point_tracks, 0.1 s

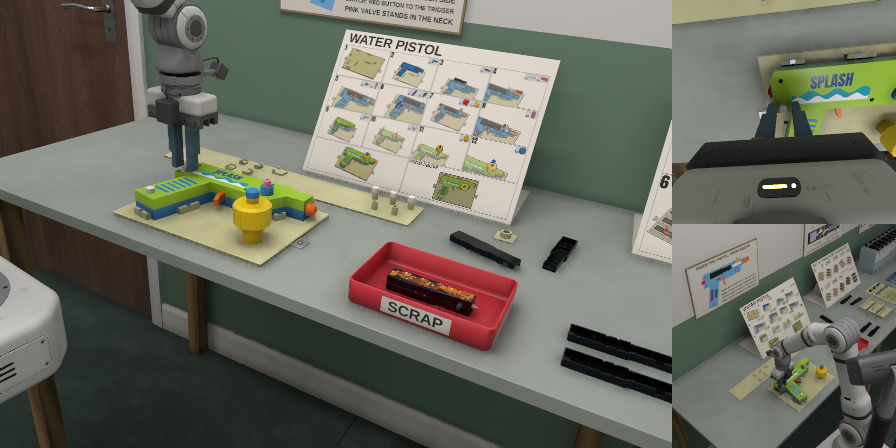R -260 -108 951, -7 89 44, 88 27 -39, 22. Base. Camera 397, 8 -89 -44
0: (180.6, 91.0, 0.897)
1: (174.8, 157.9, 0.959)
2: (193.6, 163.3, 0.942)
base: (0.000, 0.000, 0.000)

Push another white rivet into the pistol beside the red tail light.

0: (181.0, 83.4, 0.892)
1: (175.1, 151.1, 0.954)
2: (193.9, 156.4, 0.938)
